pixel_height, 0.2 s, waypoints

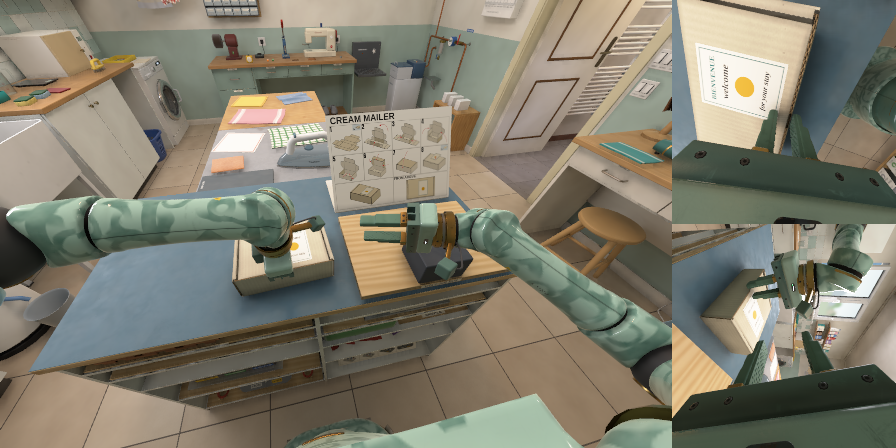R 64 329 308, -96 19 20, -23 -95 -21, 49. L -119 442 293, -5 98 21, 24 22 -95, 19. Base. Head -12 46. Camera 523, 0 72 70, 100 0 0

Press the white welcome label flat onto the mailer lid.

R367228194 L284267078499500500499 B500500500
